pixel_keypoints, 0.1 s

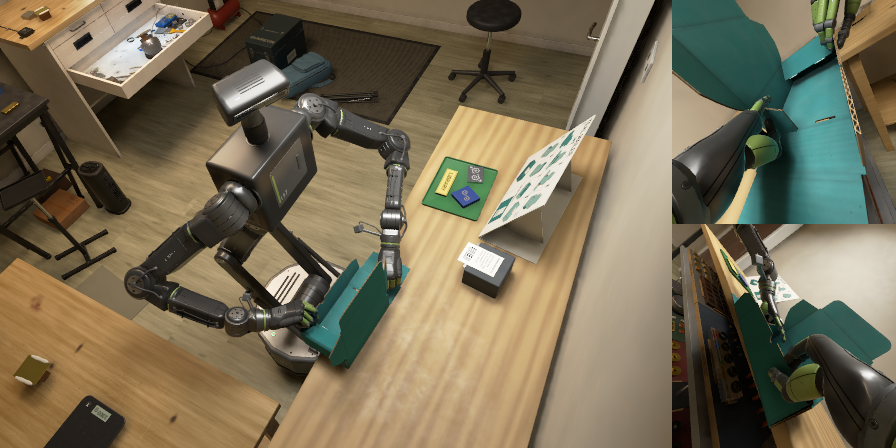R -66 285 1345, 70 50 51, 68 -68 -26, 0, tips 32 46 119, 22 58 124, 6 48 119, -10 43 56, -22 42 50. L 147 208 1442, 4 84 54, 17 -54 82, 0, tips 23 -86 79, 32 -149 89, 6 -40 64, -10 -38 58, -22 -38 54. Base. Camera 2138, -11 -60 -79

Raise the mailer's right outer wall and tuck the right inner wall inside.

R446617505474647505480638503t489521489i499485494m499497498r500500500l500500500 L547556510547595512546603513t500500500i487510511r500500500l500500500 B500500500
